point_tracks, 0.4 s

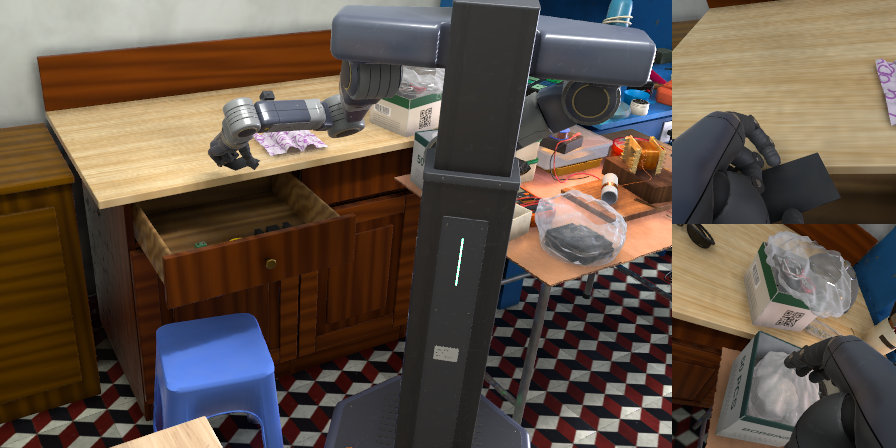R 292 -283 1797, -10 86 50, -13 -51 85, 96, tips 15 -12 123, 21 106 124, 4 106 125, -13 107 122, -28 104 102. L -225 -144 1742, 25 61 75, 78 34 -53, 26, tips 17 -19 107, 17 -74 108, 6 -45 63, -10 -43 56, -22 -42 51. Camera 938, 5 -88 -48
0: (463.0, 61.0, 1.736)
1: (460.3, 117.5, 1.748)
2: (447.5, 99.5, 1.846)
3: (0.015, -0.012, 0.123)
4: (0.021, 0.106, 0.124)
5: (0.004, 0.106, 0.125)
6: (-0.013, 0.107, 0.122)
7: (-0.028, 0.104, 0.102)
10: (222.6, 127.2, 1.652)
11: (247.8, 165.6, 1.730)
12: (234.1, 160.0, 1.755)
13: (0.017, -0.019, 0.107)
14: (0.017, -0.074, 0.108)
15: (0.006, -0.045, 0.063)
16: (-0.010, -0.043, 0.056)
17: (-0.022, -0.042, 0.051)

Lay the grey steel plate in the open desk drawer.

0: (463.1, 60.9, 1.736)
1: (460.4, 117.4, 1.748)
2: (447.5, 99.4, 1.846)
10: (225.6, 165.5, 1.666)
11: (248.3, 200.6, 1.749)
12: (238.8, 196.7, 1.765)
13: (0.017, -0.031, 0.103)
14: (0.019, -0.062, 0.103)
